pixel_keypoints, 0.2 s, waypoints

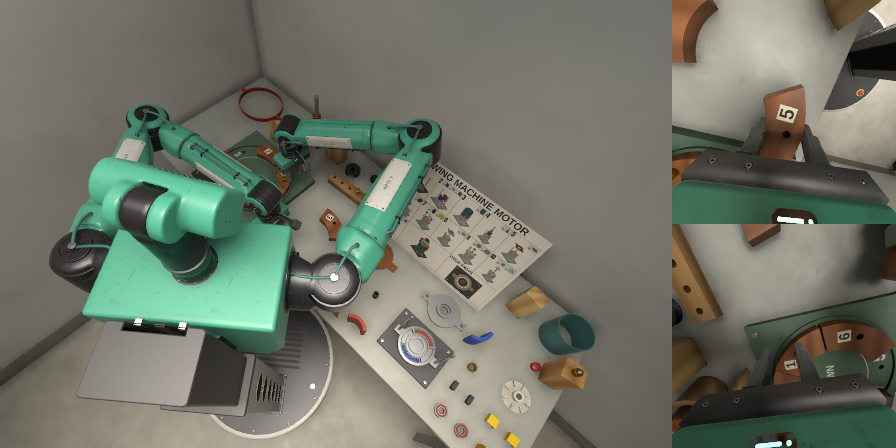R -144 -168 1139, -6 46 89, -73 59 -35, 33. L -195 29 1064, -4 47 88, -63 67 -39, 48. Base. Camera 1015, 4 -47 -88

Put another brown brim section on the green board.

R491397494495425494484437494 L404440510404481511418463507 B500500500
